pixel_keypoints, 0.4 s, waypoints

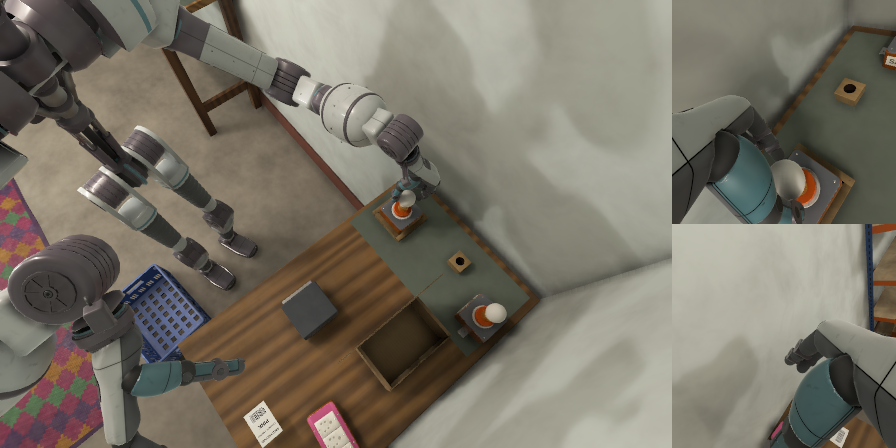R -172 260 483, 76 42 49, -42 90 -12, 119, tips 21 -14 152, 30 130 154, 6 130 155. L 211 -79 1036, -23 49 84, -95 6 -29, 36, tips 22 -19 153, 21 -96 155, 9 -54 92. Base. Camera 1083, 0 -36 -93

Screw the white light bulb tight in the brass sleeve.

R279761499t500500500 L571407517565465495575448507t500500500i500500500m500500499 B500500500
